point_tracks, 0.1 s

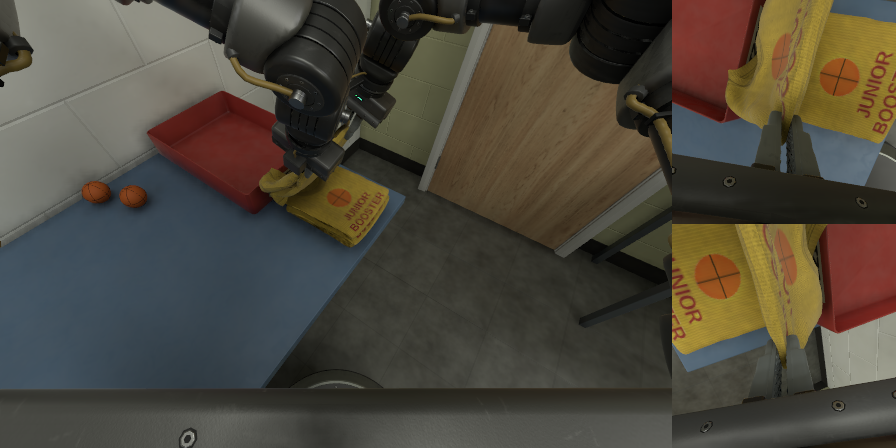R 23 -205 605, -31 39 87, -77 -64 1, 7. L -59 -107 534, -15 19 97, 80 60 1, 7. Base. Head 0 54. Camera 1358, 0 -58 -81
0: (367.8, 85.2, 0.500)
1: (350.2, 134.1, 0.604)
2: (340.7, 126.3, 0.605)
10: (307.9, 137.8, 0.418)
11: (310.1, 172.2, 0.534)
12: (298.9, 163.8, 0.534)
base: (0.000, 0.000, 0.000)
head: (-0.001, 0.949)

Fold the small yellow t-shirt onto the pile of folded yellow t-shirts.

0: (376.6, 98.1, 0.510)
1: (356.8, 143.5, 0.614)
2: (348.3, 136.3, 0.614)
10: (319.3, 151.6, 0.427)
11: (318.2, 182.1, 0.543)
12: (308.2, 174.5, 0.543)
head: (-0.002, 0.949)
